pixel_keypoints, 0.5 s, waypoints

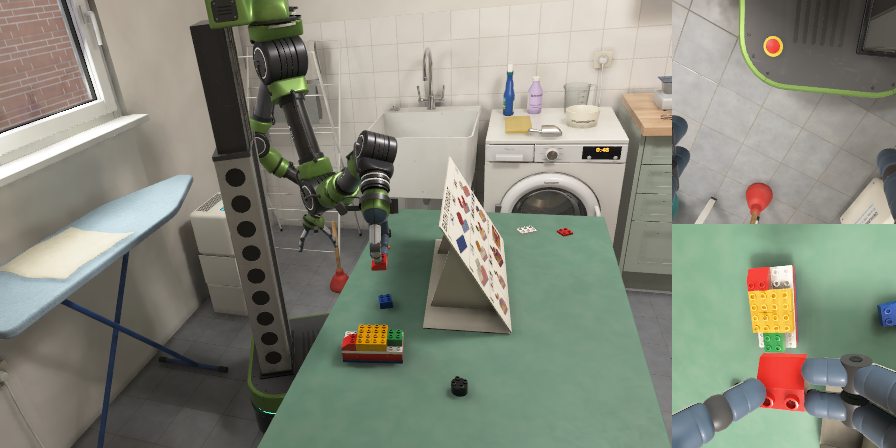R 89 77 1052, 7 97 24, 15 -24 96, 22, tips 0 -20 129, 12 19 130, -12 19 130. L -76 93 2115, 15 89 44, -99 17 -1, 126, tips 0 75 145, 12 -74 147, -12 -74 147. Base. Camera 1627, -11 -89 -44

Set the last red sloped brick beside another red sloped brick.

R508562542511644544513637529t500506497i500496498m500495498 L476494500464536500498527500i500500500m500500500 B500500500
